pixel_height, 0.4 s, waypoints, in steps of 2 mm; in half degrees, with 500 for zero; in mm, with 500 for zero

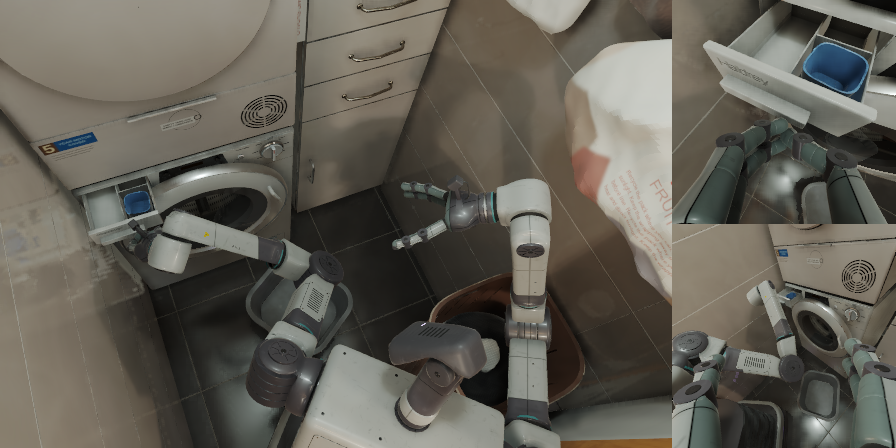R 227 884 429, -86 50 10, 24 23 94, 126, tips 0 -75 146, 12 74 147, -12 74 147. L -378 1202 485, -50 74 45, 67 0 75, 0, tips 0 5 144, 12 -4 146, -12 -3 146. Camera 1998, 9 91 41, 100 -10 0

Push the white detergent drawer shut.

R404215557500500500500i500500500m500500500 L135214398500496498500t500501500i500499500m500500500
